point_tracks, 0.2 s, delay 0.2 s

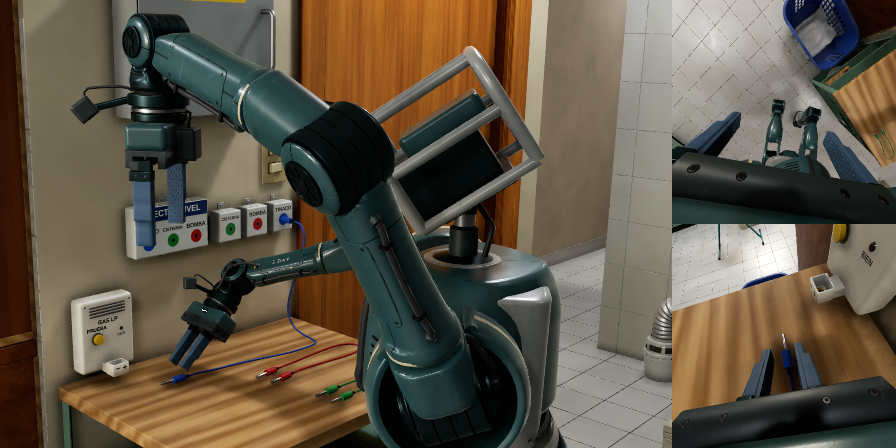R -310 273 1743, -53 78 -33, -68 -16 71, 29. L -204 -1 1021, -2 98 22, 10 -21 97, 110. Base. Camera 690, 2 -98 -21
0: (214.5, 310.7, 1.783)
1: (186.9, 362.9, 1.726)
2: (173.4, 356.4, 1.761)
10: (158.6, 119.9, 0.995)
11: (176.7, 211.5, 1.084)
12: (143.7, 235.1, 0.957)
base: (0.000, 0.000, 0.000)

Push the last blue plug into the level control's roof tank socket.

0: (215.4, 323.0, 1.790)
1: (187.3, 375.1, 1.733)
2: (174.1, 368.2, 1.768)
10: (158.6, 120.0, 0.995)
11: (176.7, 211.5, 1.084)
12: (143.7, 235.1, 0.958)
